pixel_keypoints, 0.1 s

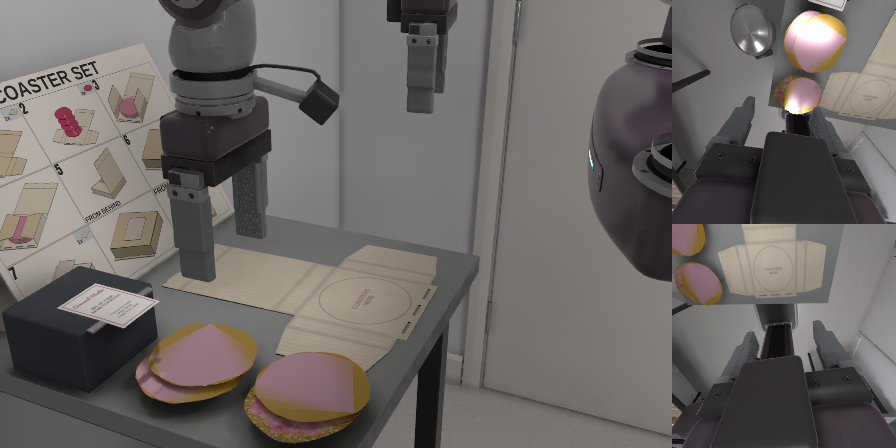R 104 -151 848, 0 91 42, 26 -40 88, 79. L -97 17 651, 0 91 42, 39 -38 84, 79. Base. Camera 1340, 0 -91 -42

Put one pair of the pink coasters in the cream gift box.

R578182485577364485571327486 L385360497432529486354587511 B500500500
